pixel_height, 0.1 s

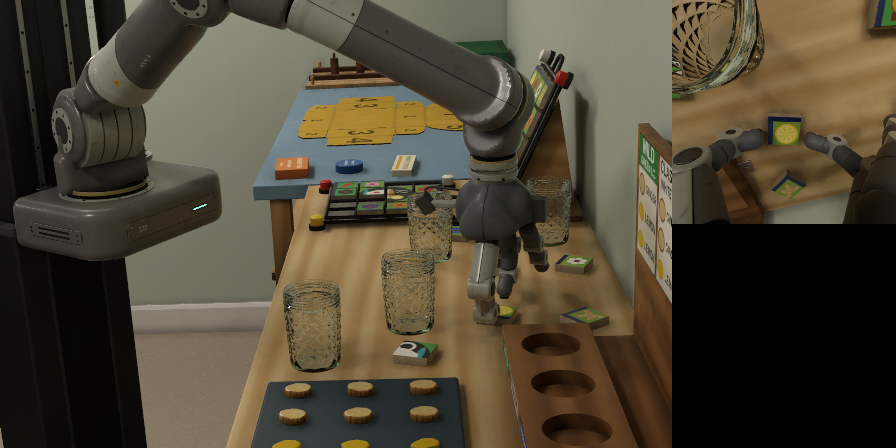R 181 542 1360, 2 100 5, 38 -5 92, 48, tips 0 -37 158, 30 124 157, 0 35 160, -30 124 158. Base. Camera 563, -2 30 96, 100 6 0

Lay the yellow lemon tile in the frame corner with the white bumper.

R497310012500500500499t500500500i500500500m500500500r500501499 B500500500
